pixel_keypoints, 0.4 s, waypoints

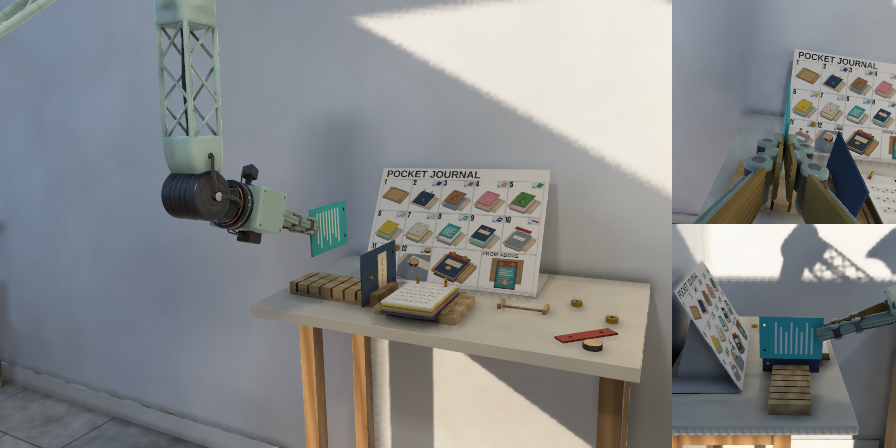R -61 6 1262, 52 16 84, 84 5 -53, 3. Base. Camera 423, -4 -98 -19

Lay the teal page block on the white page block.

R452475471488492466494487468 B500500500
